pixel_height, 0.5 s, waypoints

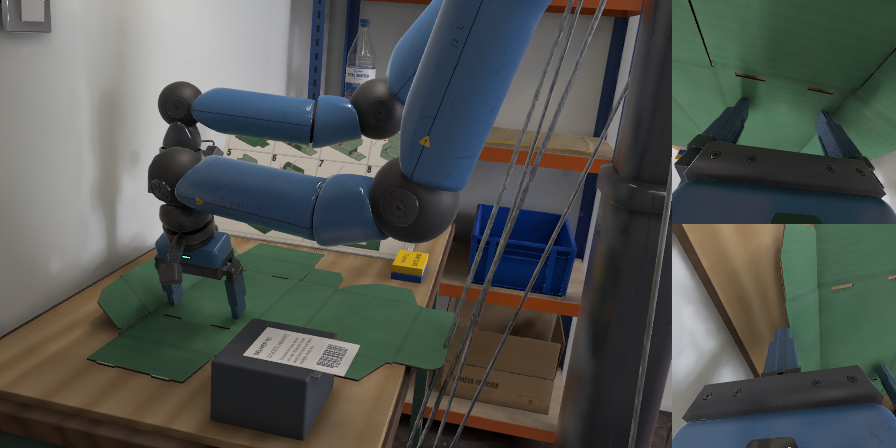R -244 362 1086, -2 100 1, 95 2 -31, 0. L -165 406 917, 11 93 36, -95 0 30, 94. Base. Camera 437, 2 28 96, 100 -7 0

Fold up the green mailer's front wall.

R184225094499499498540 L205306021500500500500 B500500500
